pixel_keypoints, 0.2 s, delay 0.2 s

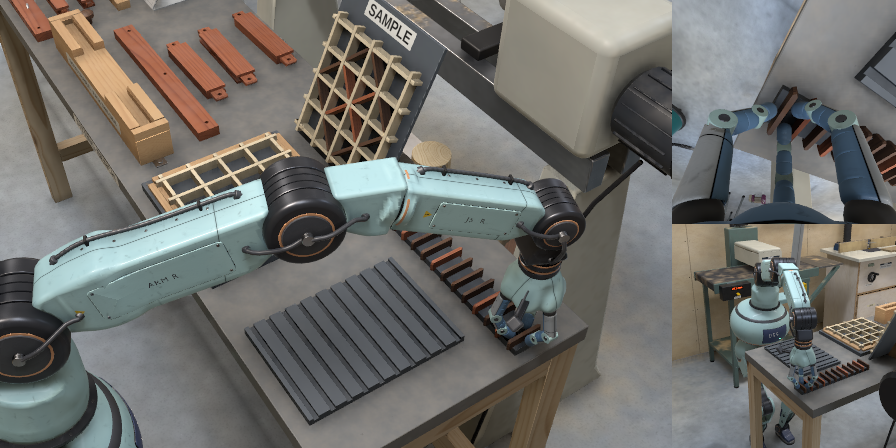R 290 165 1330, 0 71 71, -54 -59 60, 20, tips 0 -18 146, 16 9 146, -15 9 146. Base. Camera 1092, -1 -70 -71

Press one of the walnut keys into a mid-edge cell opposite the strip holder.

R697580500691666502678647498t500504500i496497500m505497500 B500500500
